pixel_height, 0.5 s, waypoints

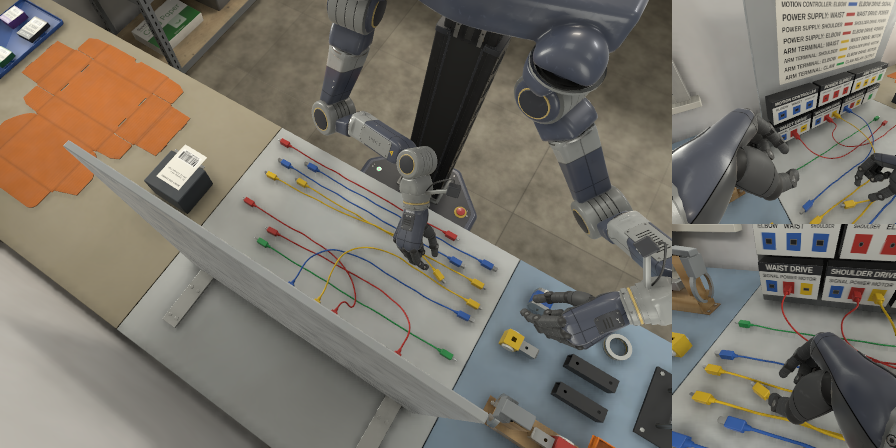R 195 994 318, 48 80 -36, -60 0 -80, 13, tips 15 27 124, 15 66 126, 7 43 74, -10 40 66, -21 40 59. L 333 785 161, -50 79 36, 73 16 67, 12, tips 15 -28 124, 15 -66 125, 7 -44 74, -10 -40 66, -21 -39 60. Base. Camera 1056, -2 92 38, 100 3 0

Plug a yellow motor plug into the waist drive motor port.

R431257062499531500499t500500500i500500500m500500500r500500500l500500499 L533305271500500500499t500501500i500500500m500500500l500500500
